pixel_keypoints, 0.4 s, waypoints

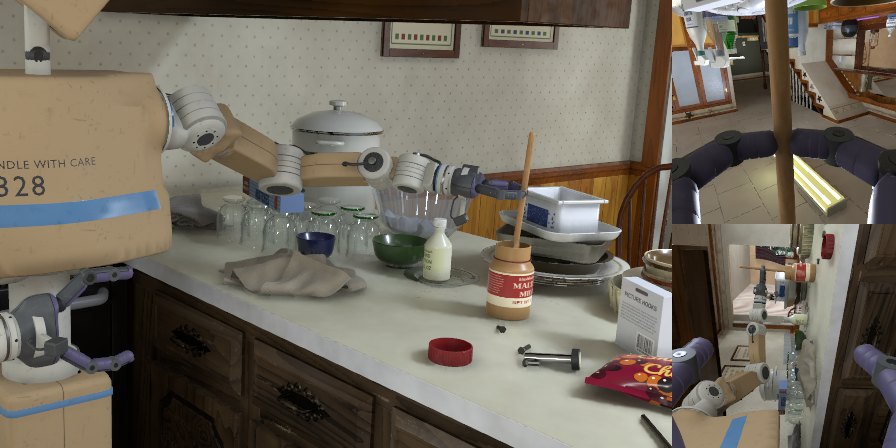R -284 122 1207, 77 -10 63, -4 98 21, 100, tips 0 -58 146, 0 58 147. L 367 -57 1728, 92 18 -34, 37 -18 91, 5, tips 0 11 128, 0 -11 128. Camera 527, 4 -98 -21

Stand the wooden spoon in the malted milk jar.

R200659500287568500288701500i500500500 L627470505688490505686493508t500488492i500521487
